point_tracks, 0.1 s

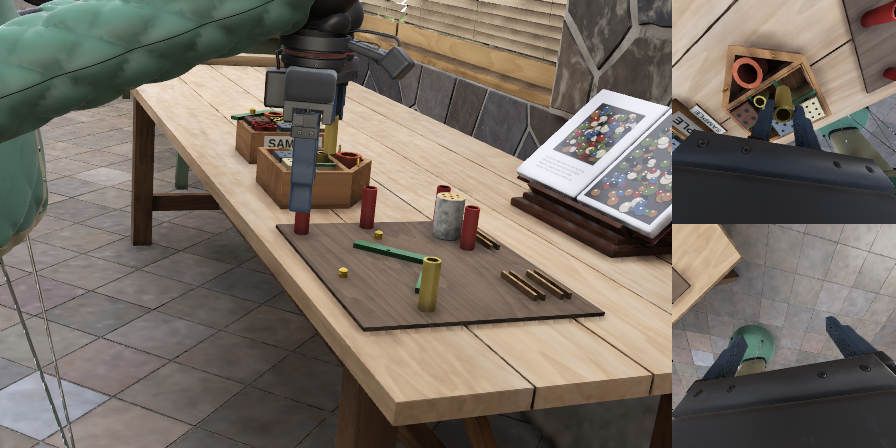R -33 -42 897, -9 95 30, -1 30 -95, 110. L -4 -232 1863, -8 95 30, -43 24 -87, 27. Camera 1310, 9 -95 -30
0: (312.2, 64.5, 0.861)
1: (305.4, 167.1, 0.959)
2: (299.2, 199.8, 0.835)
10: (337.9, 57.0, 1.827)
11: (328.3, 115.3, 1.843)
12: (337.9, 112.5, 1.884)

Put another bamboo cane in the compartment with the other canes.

0: (311.9, 64.1, 0.862)
1: (305.1, 166.7, 0.960)
2: (298.9, 199.2, 0.836)
10: (331.1, 56.1, 1.846)
11: (322.2, 113.7, 1.864)
12: (330.7, 111.2, 1.900)
